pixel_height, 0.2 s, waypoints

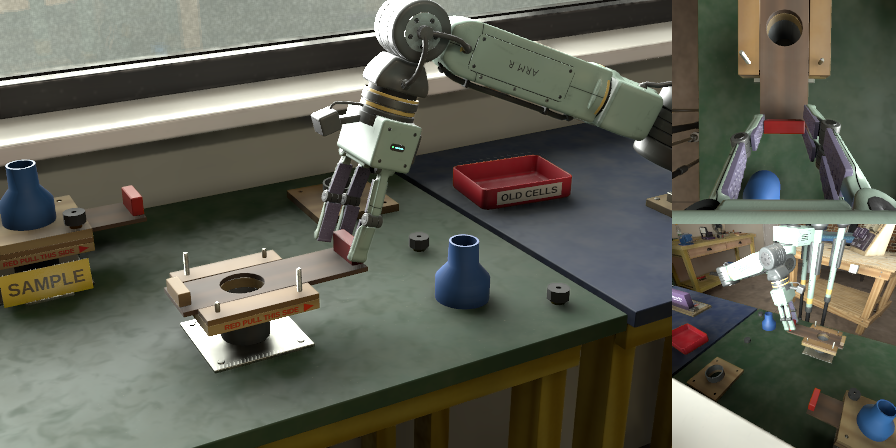R 4 449 994, -30 94 -15, -45 0 89, 48. Camera 542, -1 40 92, 100 2 0

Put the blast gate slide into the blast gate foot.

R347236094500500500516
